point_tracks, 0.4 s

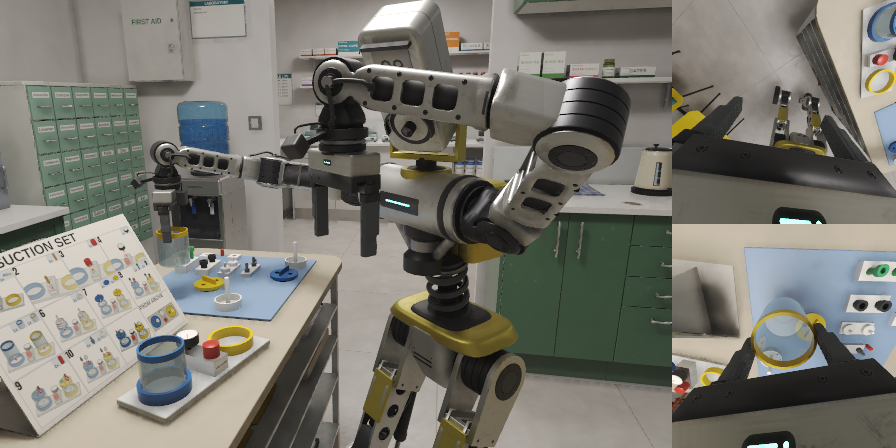R -429 24 1260, 0 97 26, -4 -26 97, 80. L 10 18 677, 1 97 25, -53 -21 82, 110. Base. Camera 520, -1 -97 -25
0: (167.0, 187.1, 1.230)
1: (165.6, 237.7, 1.212)
2: (176.6, 227.2, 1.309)
10: (341.5, 150.0, 0.647)
11: (318.9, 226.0, 0.731)
12: (369.8, 247.1, 0.624)
base: (0.000, 0.000, 0.000)

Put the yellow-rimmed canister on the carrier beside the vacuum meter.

0: (180.1, 191.0, 1.146)
1: (179.7, 244.7, 1.133)
2: (189.2, 234.3, 1.219)
